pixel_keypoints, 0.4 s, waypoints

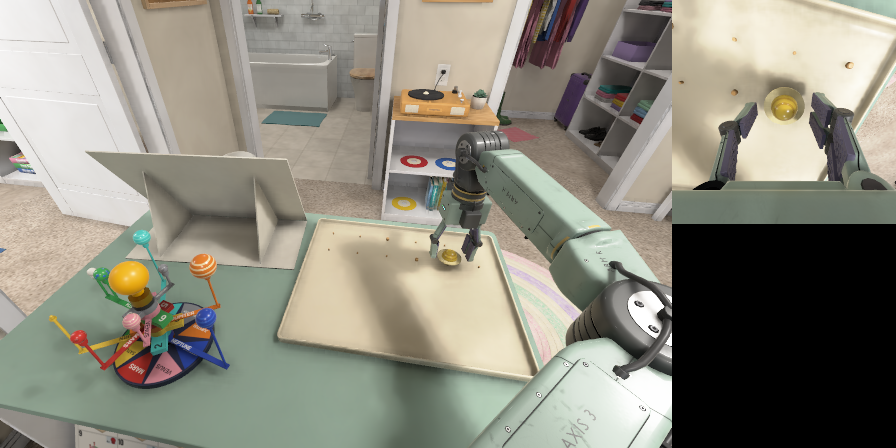R 266 61 715, 0 80 61, 100 -1 2, 68. Base. Camera 531, 0 -79 -61

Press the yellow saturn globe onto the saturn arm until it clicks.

R625481511593543510631544510 B500500500
